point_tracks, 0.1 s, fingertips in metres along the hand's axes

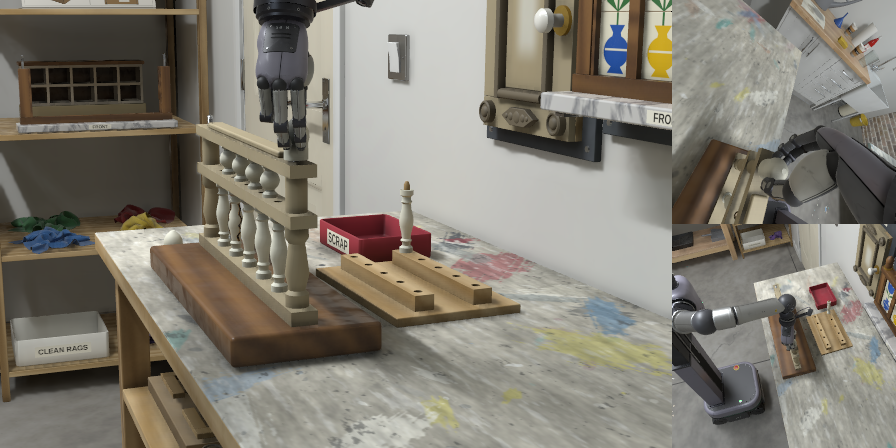R -42 -95 1099, 4 87 49, -12 49 -86, 22, tips 13 19 104, 20 54 105, 5 54 105, -8 34 53. Base. Camera 364, 0 -98 -20
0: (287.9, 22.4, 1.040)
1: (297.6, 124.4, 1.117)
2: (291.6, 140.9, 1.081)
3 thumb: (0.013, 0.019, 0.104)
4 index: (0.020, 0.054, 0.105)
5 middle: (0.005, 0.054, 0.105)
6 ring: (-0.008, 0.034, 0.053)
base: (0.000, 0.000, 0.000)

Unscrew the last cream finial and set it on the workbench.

0: (311.4, 21.4, 1.044)
1: (289.5, 126.6, 1.108)
2: (300.8, 136.8, 1.088)
3 thumb: (0.013, 0.036, 0.100)
4 index: (0.019, 0.044, 0.102)
5 middle: (0.005, 0.045, 0.102)
6 ring: (-0.008, 0.034, 0.051)
